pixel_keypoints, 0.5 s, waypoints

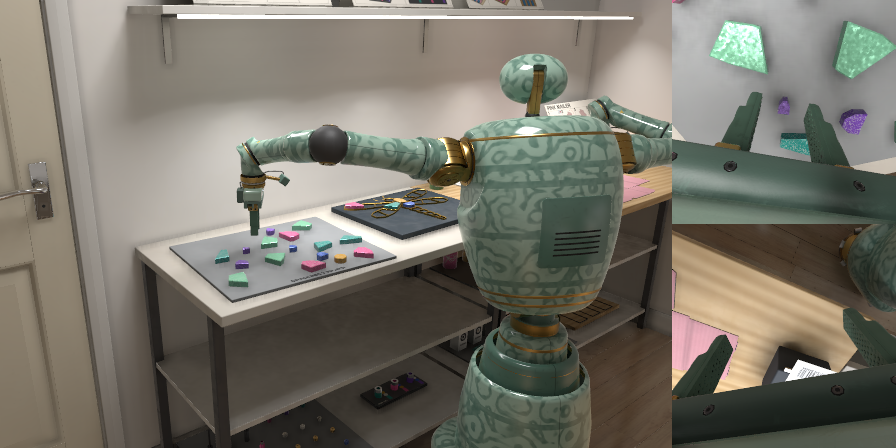R 835 -160 1977, -1 95 33, -29 31 -91, 110. L -224 11 1681, -1 95 32, 5 32 -95, 43. Base. Camera 638, 0 -95 -32

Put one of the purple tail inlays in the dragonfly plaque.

R759371500752418500755433500 L417442500 B518483527
